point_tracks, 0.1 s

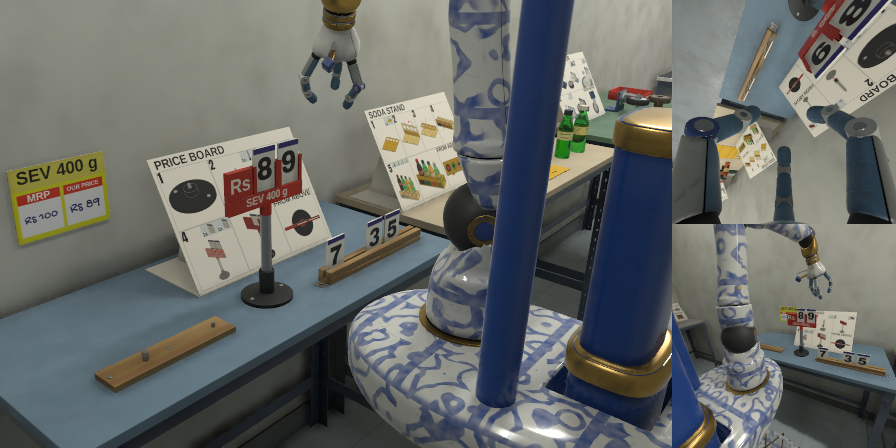R -8 -255 1314, -8 72 69, -77 -49 42, 60, tips 0 -38 147, 32 19 146, -33 19 146. Base. Camera 664, 2 -93 -37
0: (336.1, 37.1, 1.231)
1: (346.6, 101.3, 1.297)
2: (315.4, 84.6, 1.330)
3: (0.000, -0.038, 0.147)
4: (0.032, 0.019, 0.146)
5: (-0.033, 0.019, 0.146)
base: (0.000, 0.000, 0.000)

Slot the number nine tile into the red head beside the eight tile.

done
